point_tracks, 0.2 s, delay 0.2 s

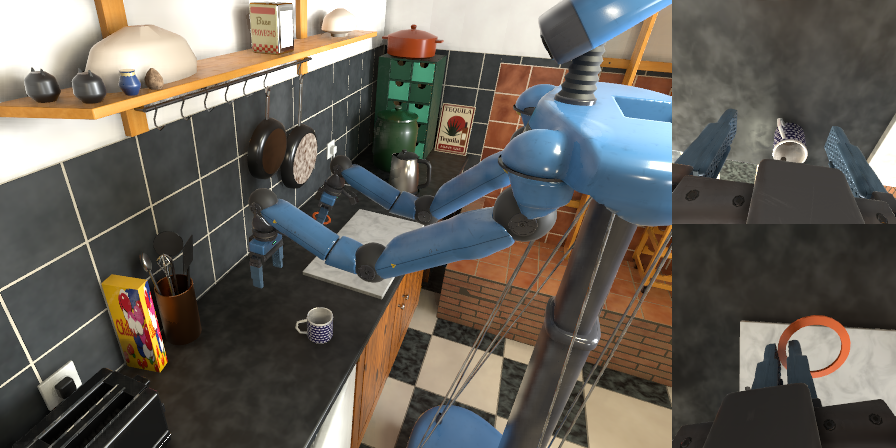R -56 -16 1532, -33 80 51, 20 -47 86, 11. L -192 138 1197, -2 86 50, 40 -45 80, 94. Camera 943, 3 -86 -50
0: (330.2, 191.0, 1.471)
1: (318.6, 220.6, 1.519)
2: (320.7, 216.6, 1.546)
10: (264.7, 235.7, 1.137)
11: (277.5, 261.1, 1.242)
12: (256.1, 282.9, 1.151)

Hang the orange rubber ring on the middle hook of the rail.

0: (322.9, 177.4, 1.400)
1: (304.4, 204.8, 1.449)
2: (305.8, 202.3, 1.467)
10: (264.8, 235.6, 1.137)
11: (277.6, 261.0, 1.242)
12: (256.2, 282.8, 1.152)
